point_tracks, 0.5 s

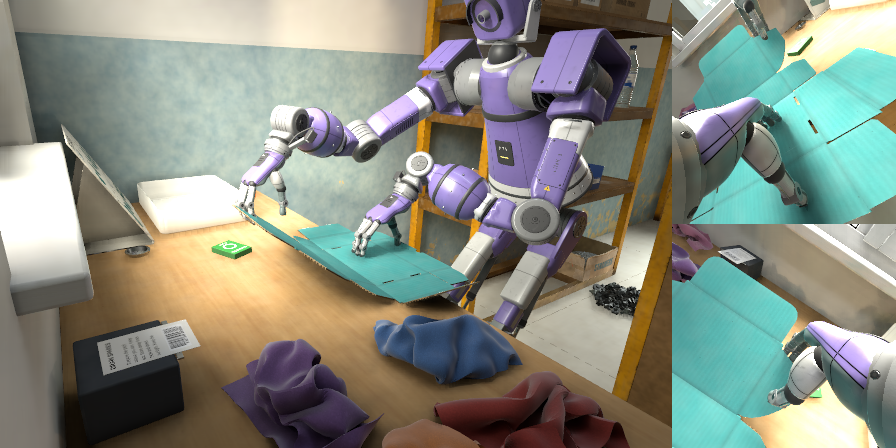R -154 -23 972, 13 95 27, -79 27 -56, 59, tips 15 11 125, 21 86 125, 4 84 125, -13 85 122. L 104 57 1078, -5 95 31, 85 -12 51, 96, tips 15 18 120, 21 -112 121, 3 -113 121, -13 -112 118. Base. Camera 1155, 2 -94 -33
0: (257.9, 160.5, 0.940)
1: (282.3, 208.6, 0.995)
2: (251.7, 217.5, 0.950)
3: (0.015, 0.011, 0.125)
4: (0.021, 0.086, 0.125)
5: (0.004, 0.084, 0.125)
6: (-0.013, 0.085, 0.122)
10: (380.5, 199.5, 1.040)
11: (394.3, 242.2, 1.107)
12: (357.4, 249.0, 1.048)
13: (0.015, 0.018, 0.120)
14: (0.021, -0.112, 0.121)
15: (0.003, -0.113, 0.121)
16: (-0.013, -0.112, 0.118)
base: (0.000, 0.000, 0.000)

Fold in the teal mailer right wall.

0: (283.9, 131.3, 0.959)
1: (306.7, 178.0, 1.025)
2: (282.0, 188.1, 0.967)
3: (0.015, 0.007, 0.125)
4: (0.021, 0.085, 0.126)
5: (0.004, 0.087, 0.125)
6: (-0.013, 0.087, 0.122)
10: (378.2, 202.4, 1.040)
11: (394.5, 243.5, 1.108)
12: (357.5, 252.8, 1.051)
13: (0.016, 0.019, 0.120)
14: (0.021, -0.111, 0.120)
15: (0.005, -0.112, 0.124)
16: (-0.013, -0.112, 0.119)
